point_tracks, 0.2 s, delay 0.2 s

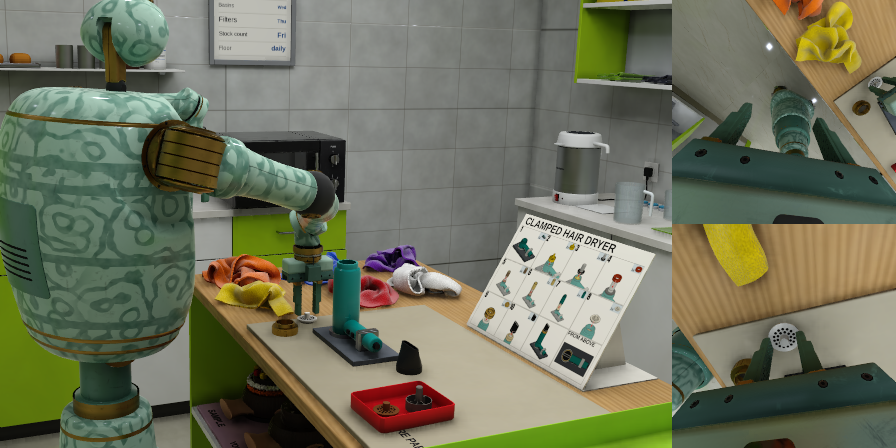R -68 198 1989, -2 98 20, 92 -6 39, 33. L -351 -70 2045, -3 98 20, 85 13 -51, 86. Base. Camera 647, 3 -98 -21
0: (306.8, 257.9, 1.966)
1: (295.3, 309.0, 1.979)
2: (316.6, 306.8, 2.000)
10: (188.5, 143.9, 2.021)
11: (205.7, 196.3, 2.019)
12: (172.1, 191.3, 2.072)
base: (0.000, 0.000, 0.000)

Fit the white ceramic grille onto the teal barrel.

0: (306.6, 260.5, 1.967)
1: (295.1, 311.5, 1.980)
2: (316.4, 309.2, 2.001)
10: (188.6, 143.9, 2.021)
11: (205.7, 196.3, 2.019)
12: (172.2, 191.3, 2.072)
